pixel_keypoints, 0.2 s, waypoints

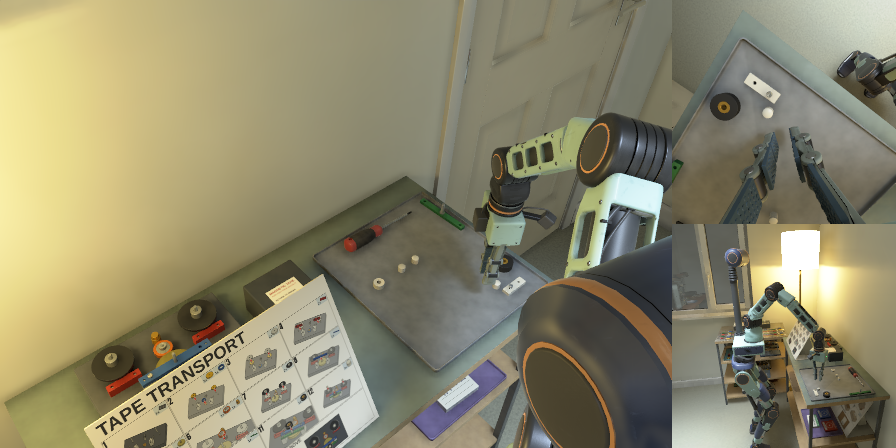R 314 96 1307, 0 72 70, 1 70 -72, 19. Base. Camera 1056, 0 -72 -70

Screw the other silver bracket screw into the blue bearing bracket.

R678509506663559505670580506 B500500500
